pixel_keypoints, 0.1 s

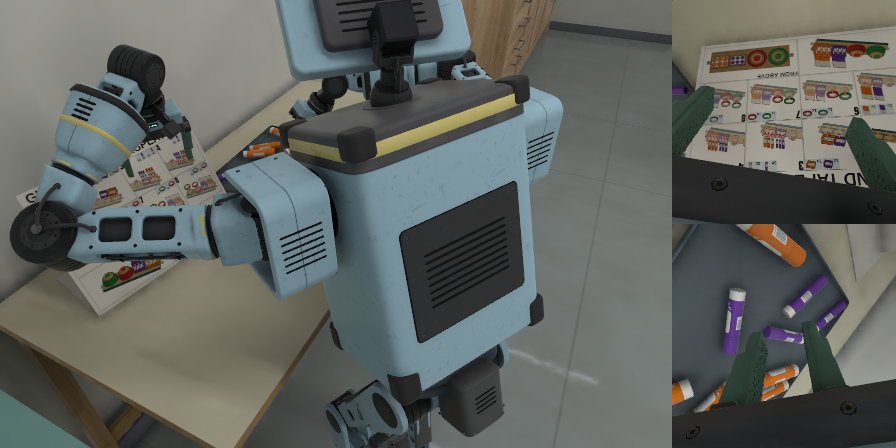R -122 -226 1375, -57 70 43, -68 -11 -73, 30. L -358 -128 994, -9 65 75, -85 35 -40, 110. Base. Camera 833, -3 -77 -64

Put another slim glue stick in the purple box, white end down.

R474330505458382509446378507 L312332500 B500500500
